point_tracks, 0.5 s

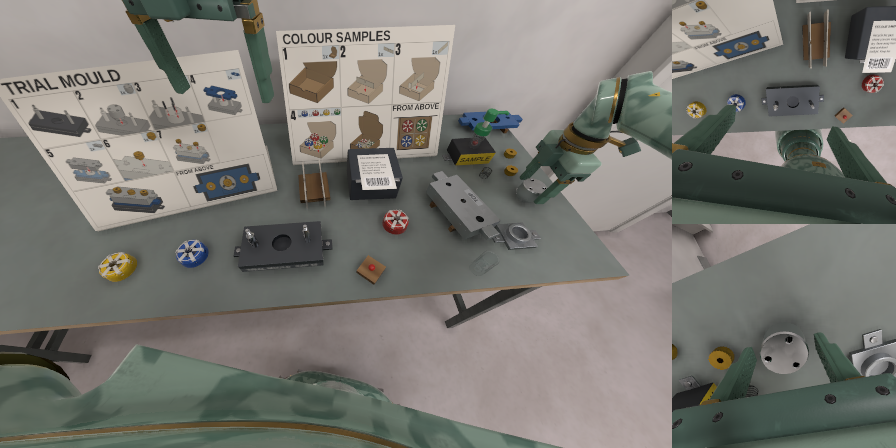R 483 -90 572, 0 57 82, -2 82 -57, 70. L -147 -178 301, 0 56 83, 98 16 -11, 110. Base. Camera 462, 0 -56 -83
0: (574.5, 144.4, 0.473)
1: (524.9, 173.0, 0.598)
2: (541.8, 200.1, 0.546)
10: (164.1, -61.7, 0.202)
11: (268.6, 89.5, 0.294)
12: (174.6, 79.8, 0.308)
base: (0.000, 0.000, 0.000)

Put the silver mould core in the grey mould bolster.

0: (572.3, 146.7, 0.476)
1: (527.2, 179.9, 0.590)
2: (536.3, 195.0, 0.562)
10: (163.8, -61.9, 0.202)
11: (268.5, 89.4, 0.294)
12: (174.5, 79.7, 0.308)
